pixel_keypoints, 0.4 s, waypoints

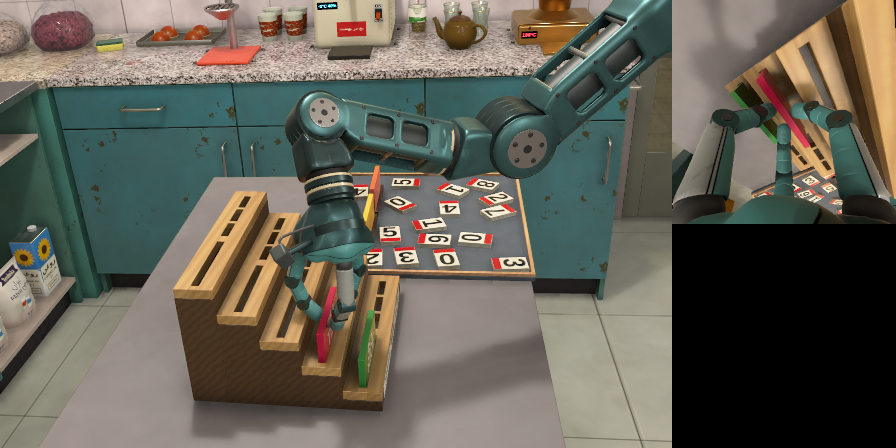R -6 112 958, -2 89 46, -34 -44 83, 21, tips 0 -19 152, 16 9 152, -17 10 152. Base. Camera 644, -6 -89 -46

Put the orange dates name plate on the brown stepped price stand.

R498479492500619488487589495t500496500i505502500m497502500 B500500500
